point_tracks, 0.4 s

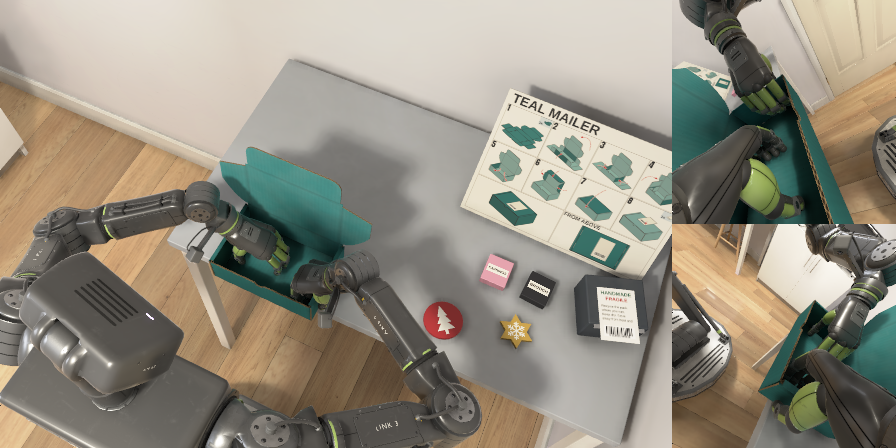R -45 165 1395, 9 52 85, -90 -33 30, 20, tips 15 32 123, 21 67 125, 4 68 125, -12 68 121, -27 70 109. L -166 88 1451, -1 48 88, -96 -24 12, 66, tips 15 -6 125, 20 -87 125, 4 -88 125, -13 -88 121, -28 -89 109. Base. Camera 2136, 1 -48 -88
0: (306.4, 275.7, 1.293)
1: (322.3, 305.3, 1.389)
2: (305.1, 298.3, 1.401)
3: (0.015, 0.032, 0.123)
4: (0.021, 0.067, 0.125)
5: (0.004, 0.068, 0.125)
6: (-0.012, 0.068, 0.121)
7: (-0.027, 0.070, 0.109)
10: (253.2, 238.1, 1.346)
11: (240.1, 258.7, 1.457)
12: (277.6, 268.4, 1.446)
13: (0.015, -0.006, 0.125)
14: (0.020, -0.087, 0.125)
15: (0.004, -0.088, 0.125)
16: (-0.013, -0.088, 0.121)
17: (-0.028, -0.089, 0.109)
base: (0.000, 0.000, 0.000)

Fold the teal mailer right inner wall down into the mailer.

0: (306.5, 275.7, 1.294)
1: (324.3, 306.0, 1.388)
2: (303.5, 297.6, 1.403)
3: (0.015, 0.025, 0.124)
4: (0.021, 0.069, 0.125)
5: (0.004, 0.069, 0.125)
6: (-0.012, 0.069, 0.121)
7: (-0.027, 0.071, 0.109)
10: (253.3, 240.6, 1.357)
11: (240.0, 261.0, 1.466)
12: (276.4, 270.7, 1.457)
13: (0.014, -0.009, 0.125)
15: (0.003, -0.089, 0.127)
17: (-0.027, -0.089, 0.109)
